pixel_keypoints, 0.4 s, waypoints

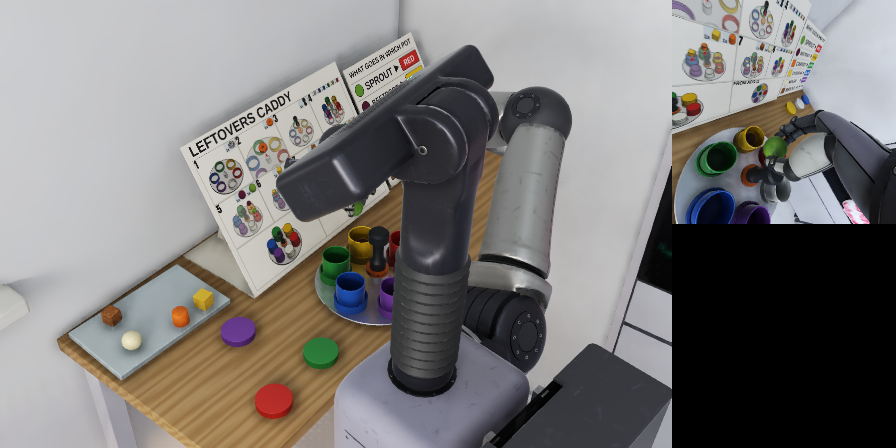R 32 -32 1317, 0 79 61, 38 -57 73, 22, tips 13 23 104, 20 59 105, 5 58 105, -8 36 47. Base. Camera 950, 0 -79 -61

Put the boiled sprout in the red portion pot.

R566395546559484548566472538t502523492i498486496m500489496r500500500 B500500500
